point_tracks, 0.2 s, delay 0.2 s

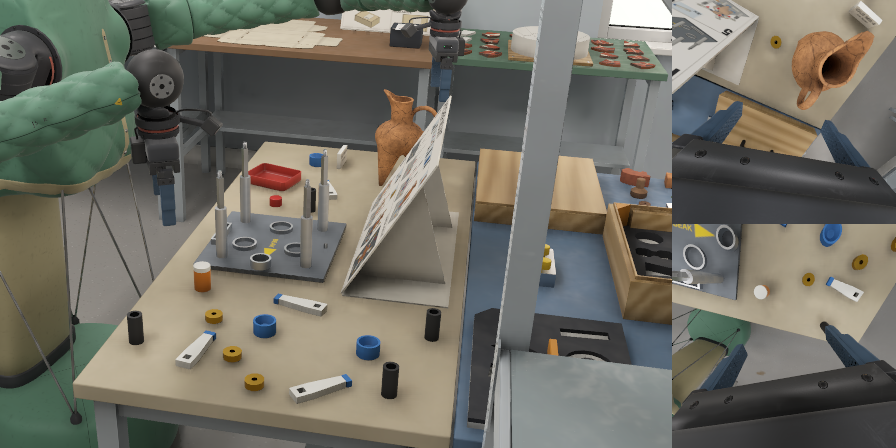R -281 -36 1380, -2 89 45, 30 44 -85, 110. L 231 -303 1884, -4 91 42, -4 -42 91, 110. Camera 752, 3 -91 -42
0: (157.9, 132.2, 1.326)
1: (158.5, 185.4, 1.436)
2: (168.4, 218.3, 1.325)
10: (443.4, 33.8, 1.834)
11: (434.2, 79.7, 1.943)
12: (443.2, 95.9, 1.825)

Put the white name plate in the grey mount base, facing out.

0: (159.9, 130.8, 1.336)
1: (159.0, 184.5, 1.443)
2: (171.5, 216.2, 1.334)
10: (443.3, 34.1, 1.834)
11: (434.1, 80.0, 1.943)
12: (443.2, 96.2, 1.826)
